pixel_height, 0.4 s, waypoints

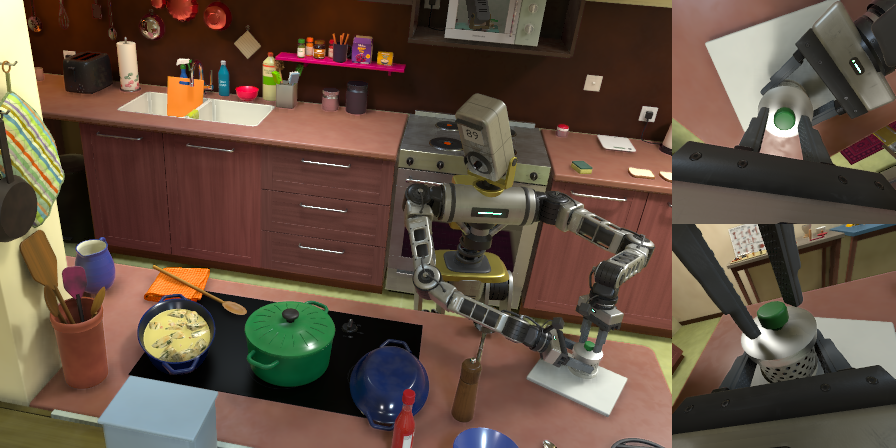R 744 1086 1349, 94 31 -17, -18 0 -98, 68. L 745 1030 1349, -2 100 -8, -42 7 90, 40. Base. Camera 1131, 3 46 89, 100 -6 0

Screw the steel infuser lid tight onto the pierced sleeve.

R584359045500500500482 L590342101484415512500 B500500500
